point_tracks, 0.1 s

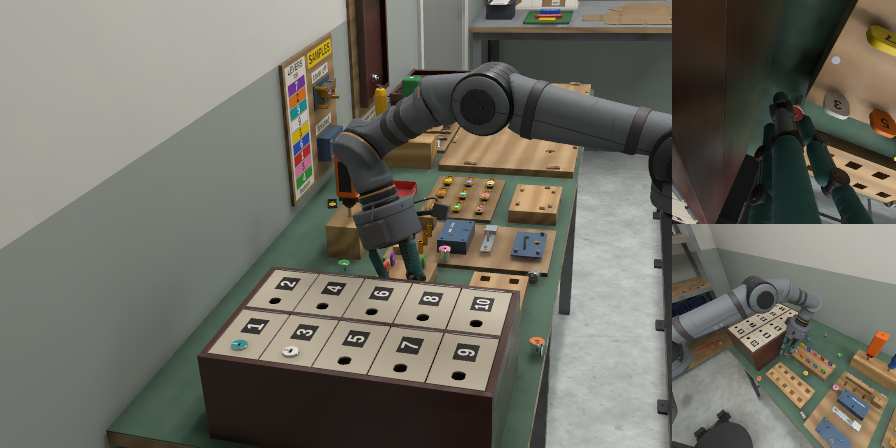R 138 155 1363, 33 94 8, -57 13 81, 28. Base. Camera 755, -6 -91 -41
0: (395.9, 249.3, 1.353)
1: (429.5, 317.7, 1.343)
2: (410.2, 318.8, 1.382)
base: (0.000, 0.000, 0.000)

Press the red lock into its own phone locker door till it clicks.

0: (394.7, 222.5, 1.333)
1: (428.4, 291.8, 1.324)
2: (409.6, 293.6, 1.362)
